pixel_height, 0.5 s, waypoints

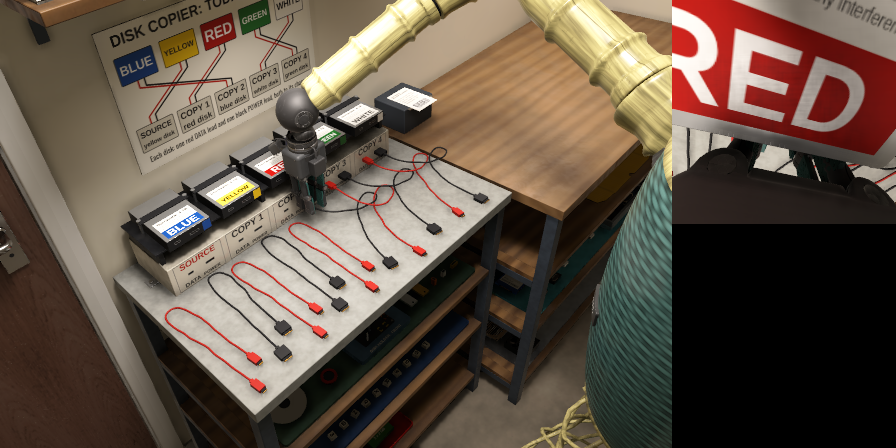R -115 807 1023, 2 100 1, 71 -2 71, 23. Camera 861, -5 65 76, 100 7 0

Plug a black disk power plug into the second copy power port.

R309198054501500501477
